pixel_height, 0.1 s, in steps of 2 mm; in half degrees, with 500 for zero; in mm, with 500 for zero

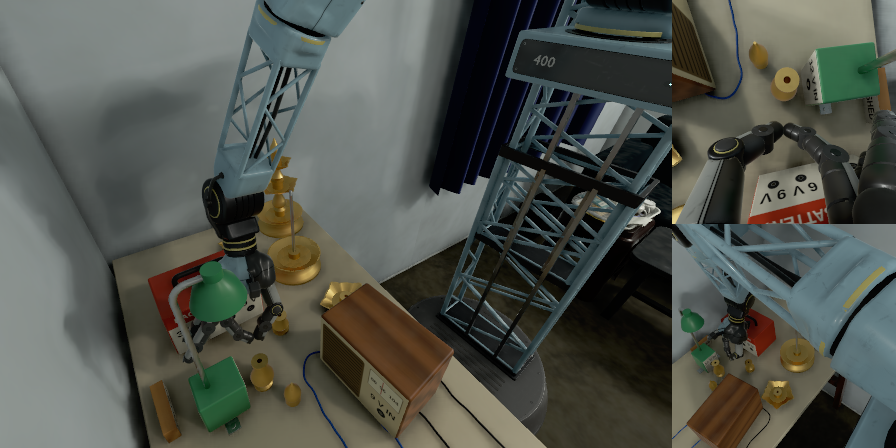R -147 579 391, 8 94 -34, -92 -6 -39, 0, tips 0 -13 176, 30 117 164, 0 8 178, -30 118 163. Camera 1415, 2 61 80, 100 -4 0

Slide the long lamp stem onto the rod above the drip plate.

R255330424491511498537t500480500i500508493m500522500r500505495
